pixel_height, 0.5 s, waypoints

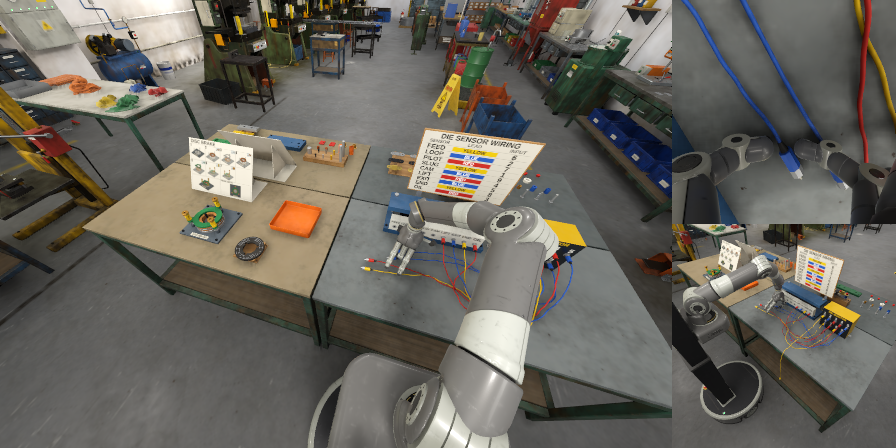R 327 884 614, 0 100 0, -60 0 -80, 21, tips 0 -23 158, 30 124 157, 0 21 160, -30 125 157. Base. Camera 889, 0 74 67, 100 0 0

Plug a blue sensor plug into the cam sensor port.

R404252001500500500490t500506500i500500500m500495500r500500500 B500500500
